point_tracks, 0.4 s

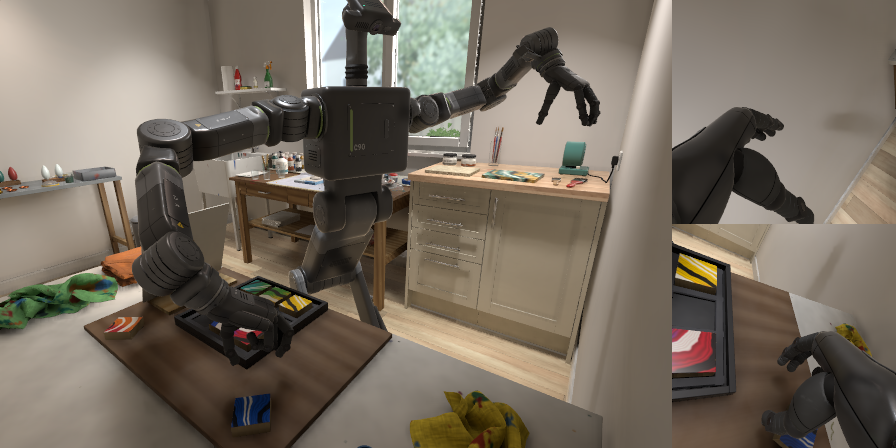R -136 221 599, 3 94 33, 94 -14 31, 59, tips 15 10 124, 24 83 126, 6 84 126, -10 40 66, -21 39 60. L 588 -269 903, 2 95 31, -49 -26 83, 96, tips 15 12 123, 21 -106 124, 4 -106 125, -13 -107 122, -28 -104 102. Base. Camera 470, -2 -95 -31
0: (248.5, 289.7, 0.560)
1: (232.5, 356.9, 0.587)
2: (278.8, 345.4, 0.611)
3: (0.015, 0.010, 0.124)
4: (0.024, 0.083, 0.126)
5: (0.006, 0.084, 0.126)
6: (-0.010, 0.040, 0.066)
7: (-0.021, 0.039, 0.060)
10: (569.9, 69.3, 0.866)
11: (539.5, 119.3, 0.951)
12: (585.6, 119.7, 0.855)
13: (0.015, 0.012, 0.123)
14: (0.021, -0.106, 0.124)
15: (0.004, -0.106, 0.125)
16: (-0.013, -0.107, 0.122)
17: (-0.028, -0.104, 0.102)
base: (0.000, 0.000, 0.000)

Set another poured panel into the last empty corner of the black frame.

0: (239.3, 321.4, 0.493)
1: (221.3, 392.5, 0.525)
2: (274.1, 384.7, 0.537)
3: (0.015, 0.009, 0.124)
7: (-0.022, 0.039, 0.059)
10: (570.3, 69.4, 0.866)
11: (539.8, 119.4, 0.951)
12: (586.0, 119.9, 0.854)
